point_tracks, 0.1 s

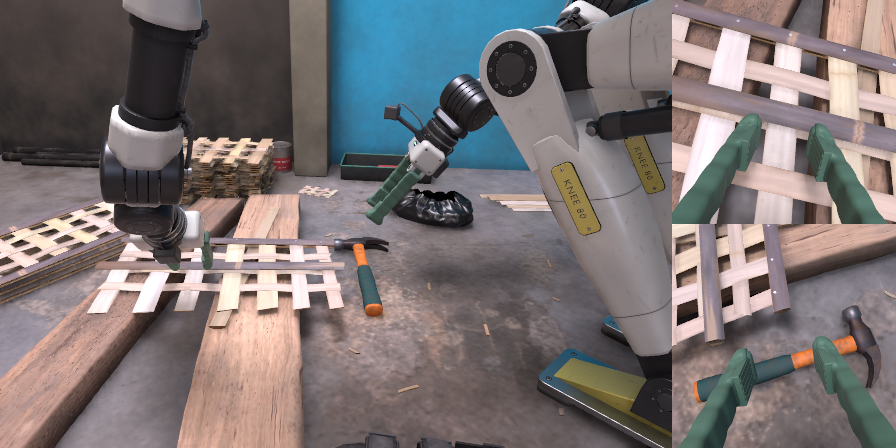R 78 -31 973, -59 70 40, 8 -44 90, 50. L -254 61 896, -2 37 93, 100 -3 4, 40. Camera 535, 0 -91 -42
0: (417.7, 158.9, 0.926)
1: (375.9, 214.3, 0.942)
2: (376.3, 199.2, 1.005)
10: (170.7, 234.0, 0.784)
11: (206.8, 257.5, 0.897)
12: (172.1, 258.6, 0.895)

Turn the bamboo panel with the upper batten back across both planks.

0: (417.6, 159.0, 0.926)
1: (375.9, 214.4, 0.942)
2: (376.3, 199.2, 1.005)
10: (173.1, 242.8, 0.791)
11: (208.3, 264.9, 0.904)
12: (173.8, 266.1, 0.901)
